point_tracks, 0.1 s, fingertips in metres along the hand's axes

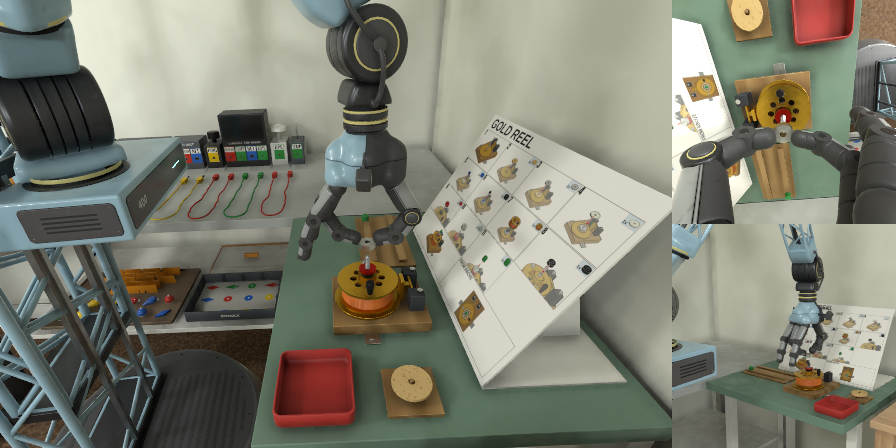R 48 27 556, 5 88 47, -99 -3 16, 17, tips 0 -22 158, 30 94 176, 0 18 160, -30 95 176. Camera 420, -4 -88 -47
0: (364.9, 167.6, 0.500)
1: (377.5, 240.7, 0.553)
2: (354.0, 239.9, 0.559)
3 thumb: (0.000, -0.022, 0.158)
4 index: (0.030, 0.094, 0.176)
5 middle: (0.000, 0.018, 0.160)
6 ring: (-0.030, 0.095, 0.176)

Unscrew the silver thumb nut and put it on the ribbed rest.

0: (366.0, 161.4, 0.531)
1: (372.7, 230.9, 0.586)
2: (359.4, 230.5, 0.589)
3 thumb: (0.000, -0.017, 0.155)
5 middle: (0.000, 0.010, 0.156)
